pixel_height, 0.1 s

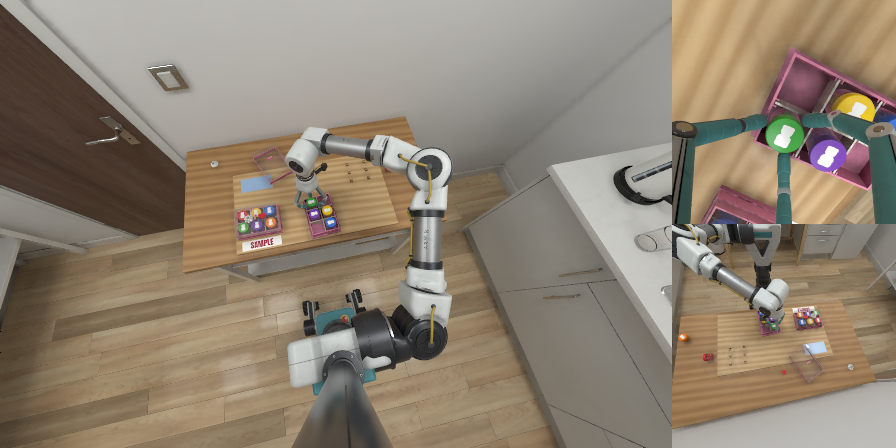R -104 840 421, 0 100 0, 21 0 -98, 45, tips 0 -28 199, 25 15 199, -25 15 199. Base. Camera 896, 0 93 36, 100 0 0

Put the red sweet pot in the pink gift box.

R310201056500500500503t500498500i500500500m499501500 B500500500
